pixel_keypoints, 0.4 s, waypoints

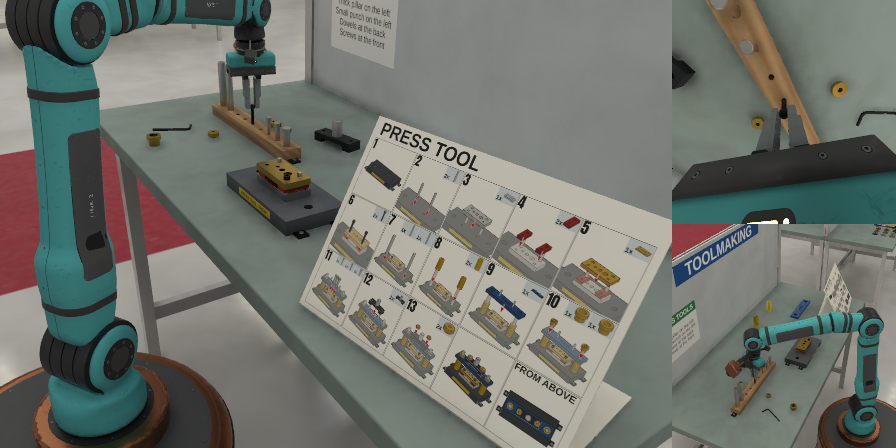R -207 -299 1511, -3 88 47, -94 14 -32, 12. Base. Camera 1418, 3 -88 -48

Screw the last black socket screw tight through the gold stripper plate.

R414229474420303474413305475 B500500500
